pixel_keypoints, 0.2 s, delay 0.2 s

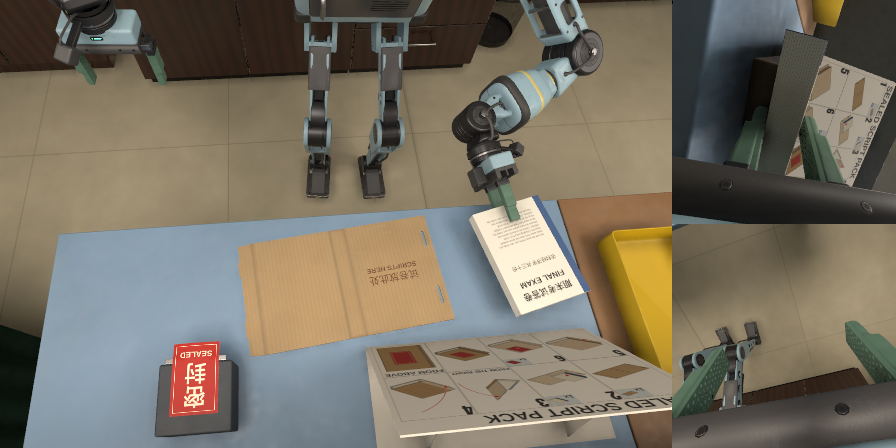R -364 -256 806, -3 42 91, -100 1 -4, 110. L 348 -15 940, 30 94 -14, 11 -18 -98, 32. Base. Camera 882, 3 -42 -91

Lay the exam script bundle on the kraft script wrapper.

R263204514319290506269289513 L651405496673486515668488482 B500500500
